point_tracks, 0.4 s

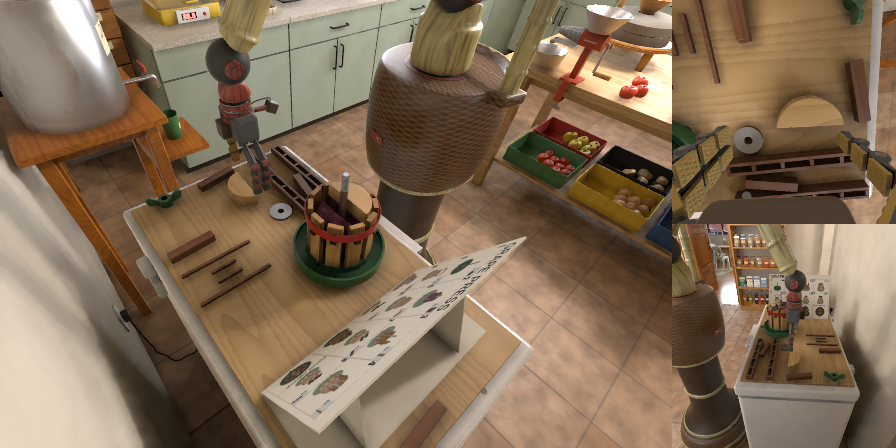R -217 -122 869, -4 68 73, -59 -61 53, 132. Base. Camera 674, 6 -68 -73
0: (240.3, 132.5, 0.781)
1: (262.6, 191.3, 0.829)
2: (234.5, 158.7, 0.910)
base: (0.000, 0.000, 0.000)

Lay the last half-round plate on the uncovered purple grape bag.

0: (234.4, 141.0, 0.839)
1: (255.1, 195.6, 0.888)
2: (229.2, 164.2, 0.967)
